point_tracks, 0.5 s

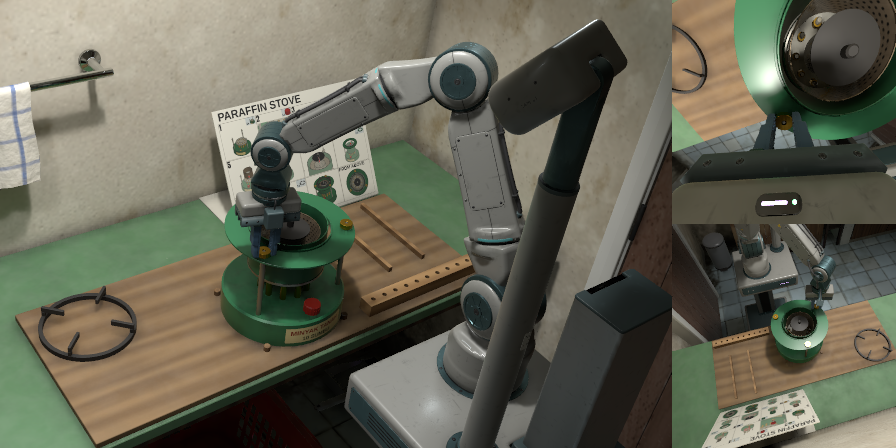R -135 46 1654, -12 81 58, 93 -11 35, 23. Base. Camera 1253, 12 -81 -58
0: (268.3, 194.9, 1.585)
1: (252.0, 249.2, 1.646)
2: (274.0, 246.4, 1.662)
base: (0.000, 0.000, 0.000)

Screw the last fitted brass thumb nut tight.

0: (269.6, 194.7, 1.584)
1: (257.3, 242.4, 1.664)
2: (271.9, 252.4, 1.644)
